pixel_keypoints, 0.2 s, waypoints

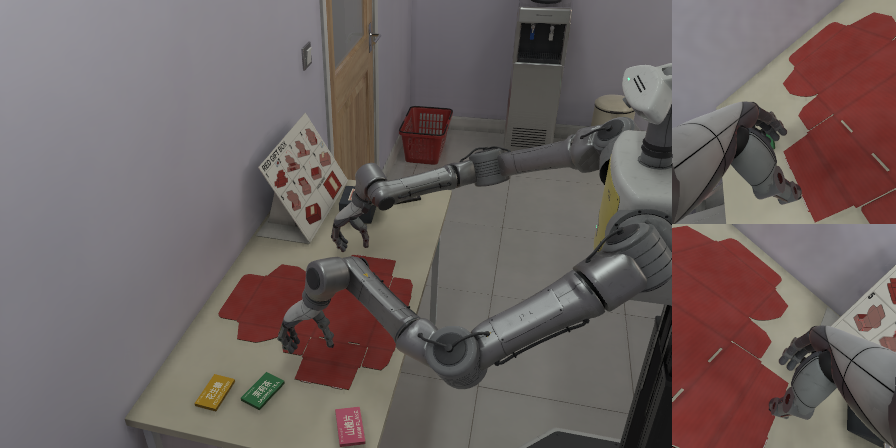R 55 64 1973, 29 84 47, -92 9 39, 54, tips 13 16 134, 25 86 135, 6 86 135, -11 87 131. L -58 287 1589, 28 84 47, 91 -9 -39, 79, tips 11 -4 134, 25 -99 135, 6 -98 135, -11 -99 131. Base. Camera 2064, -5 -83 -55

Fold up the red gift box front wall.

R506491508529539507504542509t500500500i500501500m500500500r500500500 L459639523492694523456694522t500500500i500500501m500500500r500500500 B500501500
